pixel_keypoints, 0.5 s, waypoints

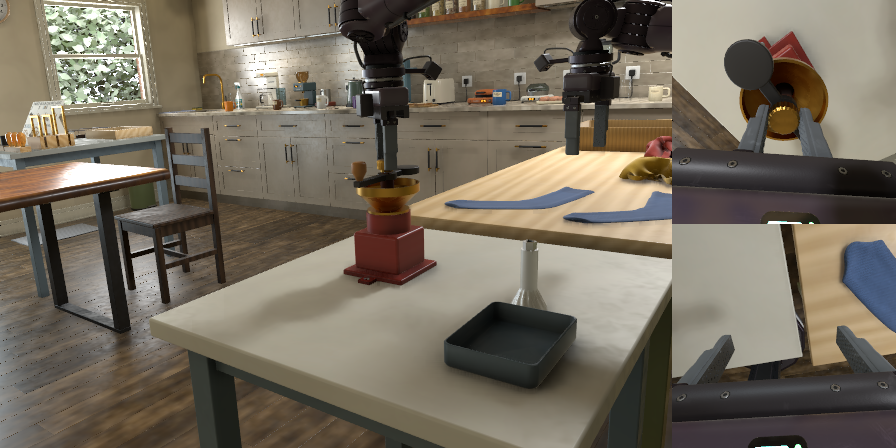R 441 -141 1006, 6 97 24, 70 -21 68, 110. L 86 -105 961, 6 97 24, 21 22 -95, 31. Base. Camera 1127, -6 -97 -24

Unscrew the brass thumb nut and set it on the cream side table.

R751274500 L547296500561404520538406480 B500500500
